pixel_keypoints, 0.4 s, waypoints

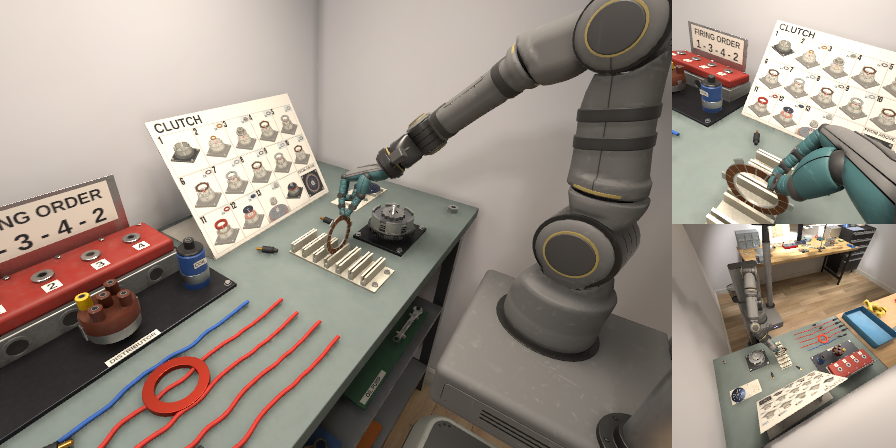R 21 -26 711, -32 94 9, -81 -32 49, 0, tips 12 35 105, 14 46 106, 5 37 56. Base. Camera 452, 3 -86 -51

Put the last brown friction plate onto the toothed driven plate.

R529385489515473487504467492t500507498i501493498m500500498
